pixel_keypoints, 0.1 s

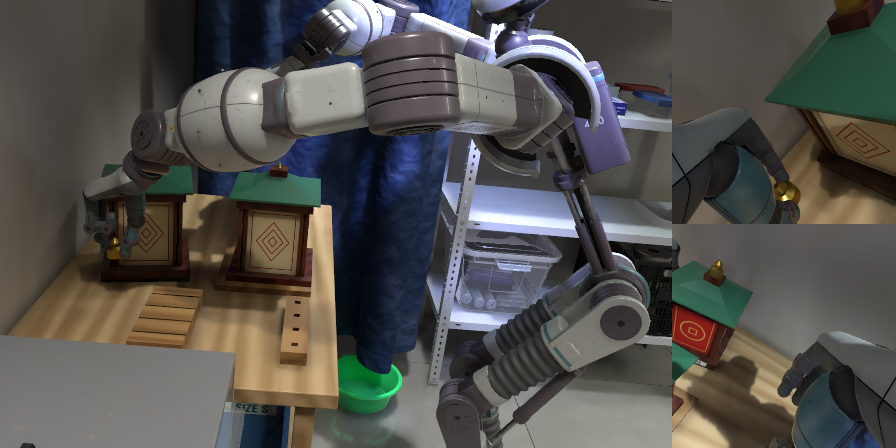R -156 -226 1534, -9 93 35, -100 -8 -5, 52, tips 21 22 153, 30 94 155, 6 94 154. L -399 38 1189, -10 93 35, 94 21 -28, 10, tips 21 -37 153, 23 -79 155, 9 -54 87. Base. Camera 1410, 10 -93 -35

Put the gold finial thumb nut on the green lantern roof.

R435277499450356499416351499t500500500i500500500m500500500 L304406499309503499300499498t501490498i501508498m500500497 B500500500
